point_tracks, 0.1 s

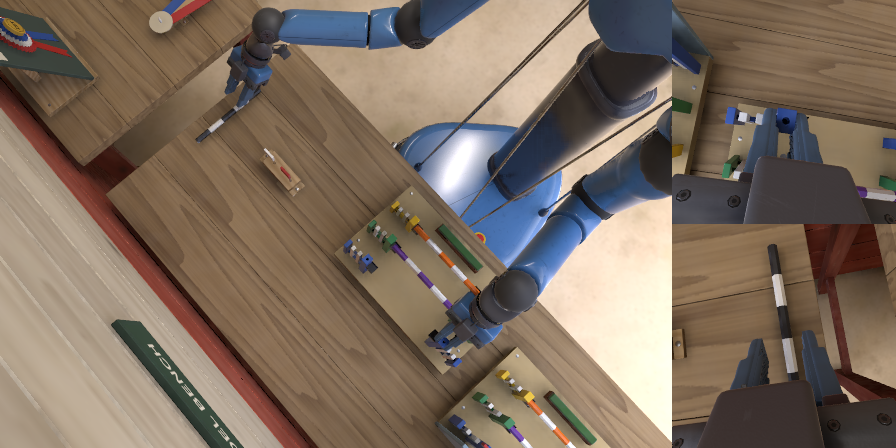R -242 -314 1514, -43 52 73, -67 -73 13, 34. L 227 237 1280, -43 52 73, -67 -73 13, 15. Base. Camera 1506, 0 -18 -98
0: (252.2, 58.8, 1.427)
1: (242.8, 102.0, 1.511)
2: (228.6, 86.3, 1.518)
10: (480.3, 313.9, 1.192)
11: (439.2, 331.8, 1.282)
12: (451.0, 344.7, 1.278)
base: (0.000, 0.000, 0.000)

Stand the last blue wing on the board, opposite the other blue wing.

0: (252.2, 58.6, 1.427)
1: (242.8, 101.9, 1.511)
2: (228.6, 86.3, 1.518)
10: (479.6, 314.1, 1.197)
11: (441.2, 334.7, 1.287)
12: (447.9, 342.0, 1.284)
